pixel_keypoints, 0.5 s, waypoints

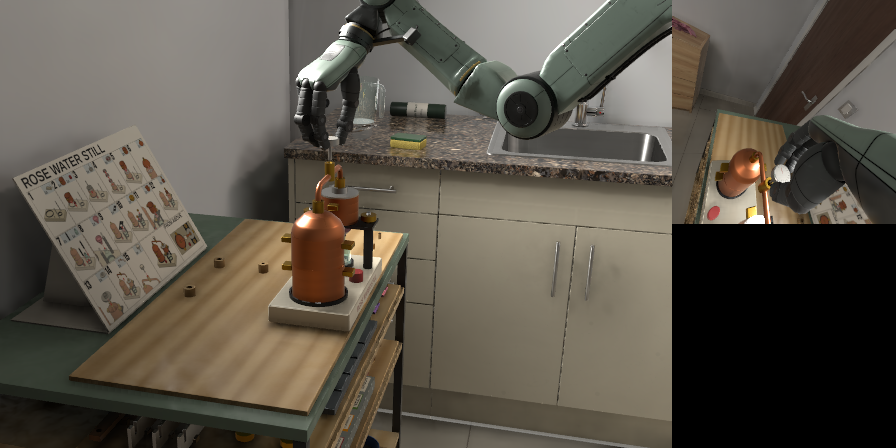R -10 -152 1423, -2 95 31, -77 18 -61, 24, tips 19 34 149, 31 77 150, 9 78 150, -14 52 67. Base. Camera 1504, 1 -94 -33

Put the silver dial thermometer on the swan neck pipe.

R494272502499374499487377506t502513497i498491498m500496499r500499501 B500500500
